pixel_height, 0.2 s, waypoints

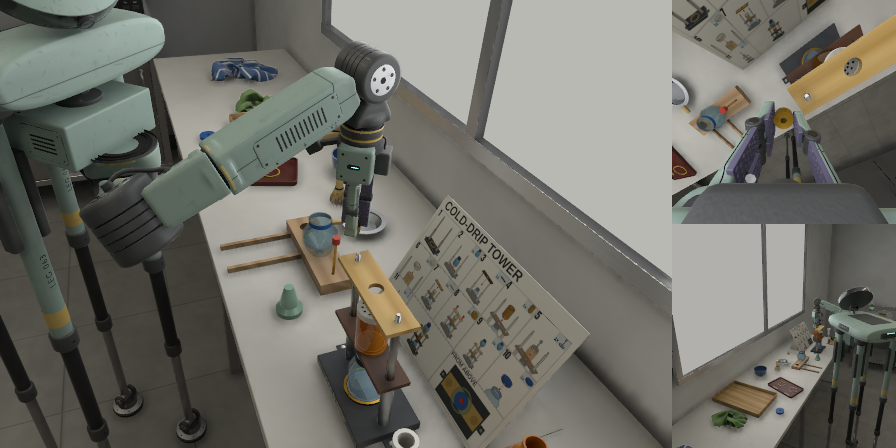R 46 483 703, -2 100 1, -24 0 -97, 23. Base. Camera 785, 2 57 82, 100 -4 0

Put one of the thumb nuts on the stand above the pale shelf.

R362230300499494498494 B500500500
